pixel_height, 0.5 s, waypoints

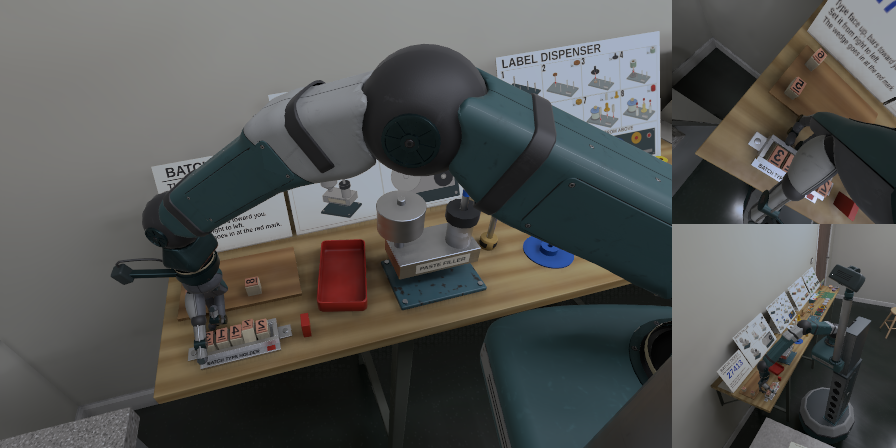R -241 546 347, 9 79 -61, -6 61 79, 54, tips 16 -13 123, 23 73 99, 5 40 64. Camera 576, -5 66 75, 100 7 0

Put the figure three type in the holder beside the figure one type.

R248331031500500500501t499500500i500500500m500500500
